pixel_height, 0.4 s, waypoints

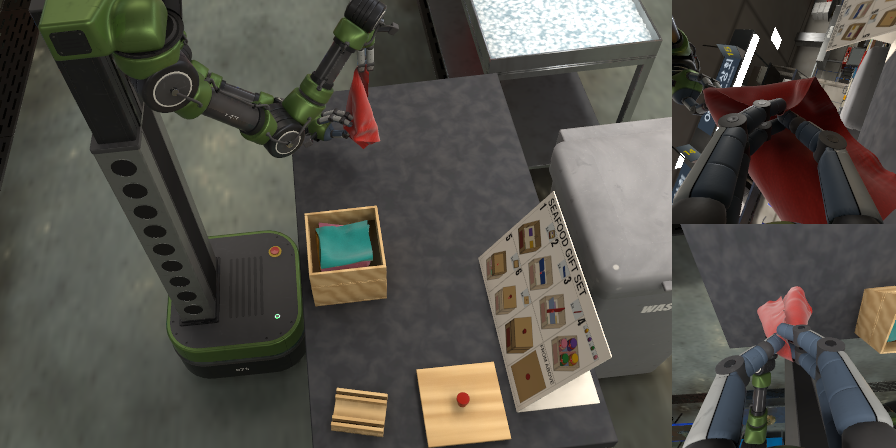R -7 1214 1354, 0 100 0, 9 0 -100, 0, tips 0 -7 146, 12 1 147, -12 2 148. L -54 1402 1332, 77 -51 -40, 45 86 -23, 0, tips 0 2 146, 12 -6 148, -12 -3 146. Base. Camera 1566, -5 81 58, 100 7 0

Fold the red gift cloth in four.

R363067344500500500500t500515493i500489494m500487494 L338121174512504523500t500486492i500514493m500510495 B501500500
